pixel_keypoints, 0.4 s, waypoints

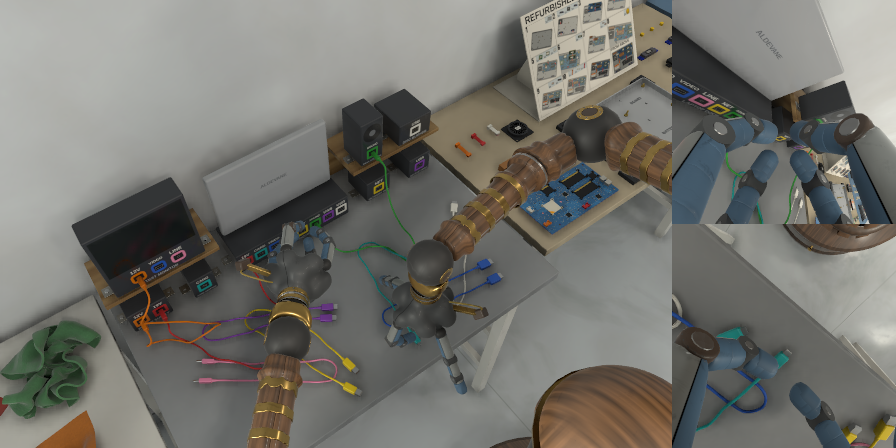R 179 236 1244, 5 60 80, -87 42 -26, 23, tips 0 -21 163, 145 0 159, 0 21 162, -146 0 157. L -68 25 1222, 6 -62 78, -35 -75 -57, 24, tips 0 22 179, 22 0 179, 0 -22 179, -22 0 179. Base. Camera 1184, -5 -60 -80

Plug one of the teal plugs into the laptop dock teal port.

R587643524592674523574690521t500500500i502500498m500500500r501500501 L461575500462503499472530502t500500500i500500500m500500500r500500500 B500500500
